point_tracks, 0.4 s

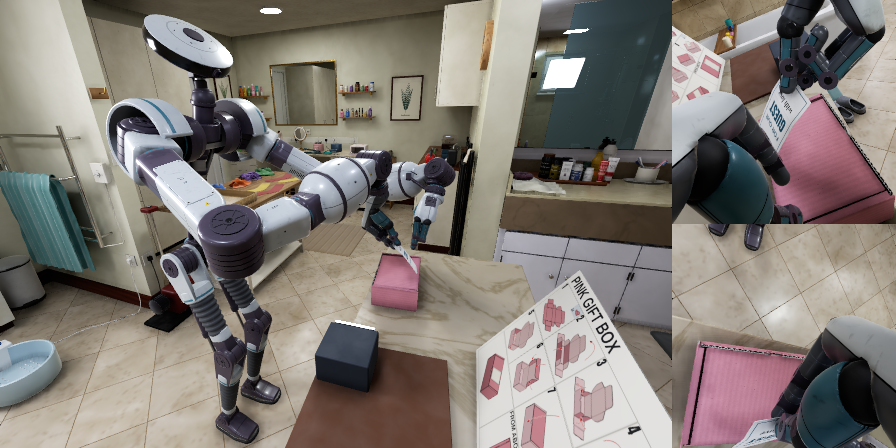R 177 59 924, 63 78 1, -46 36 81, 0, tips 17 51 152, 25 62 154, 9 56 78. L 268 59 1019, -17 89 42, 26 -37 89, 11, tips 21 -36 153, 23 -81 155, 8 -54 93. Base. Camera 585, -3 -93 -38
0: (368.0, 211.8, 0.923)
1: (394.4, 241.0, 0.916)
2: (390.4, 243.0, 0.932)
3: (0.017, 0.051, 0.152)
4: (0.025, 0.062, 0.154)
5: (0.009, 0.056, 0.078)
10: (424.0, 208.2, 0.969)
11: (413.8, 238.5, 1.033)
12: (413.6, 242.3, 1.006)
13: (0.021, -0.036, 0.153)
14: (0.023, -0.081, 0.155)
15: (0.008, -0.054, 0.093)
base: (0.000, 0.000, 0.000)

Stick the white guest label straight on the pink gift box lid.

0: (367.5, 212.3, 0.923)
1: (393.9, 241.5, 0.916)
2: (389.9, 243.5, 0.932)
3: (0.036, 0.078, 0.140)
4: (0.030, 0.039, 0.143)
10: (423.9, 208.5, 0.969)
11: (413.7, 238.8, 1.033)
12: (413.5, 242.6, 1.005)
